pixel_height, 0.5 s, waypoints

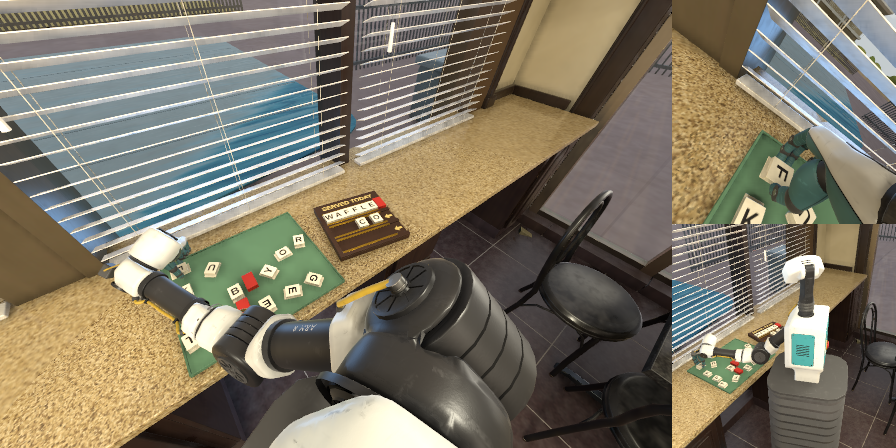R -452 624 423, -1 100 0, -57 -1 82, 29, tips 15 24 124, 24 68 125, 6 68 125, -9 41 60, -21 40 55. Base. Head -56 46. Camera 677, 0 72 69, 100 0 0

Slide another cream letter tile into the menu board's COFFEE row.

R210258063500472500485t502517496i499492498m500492497r500501496l500501497 B500500500 E501500
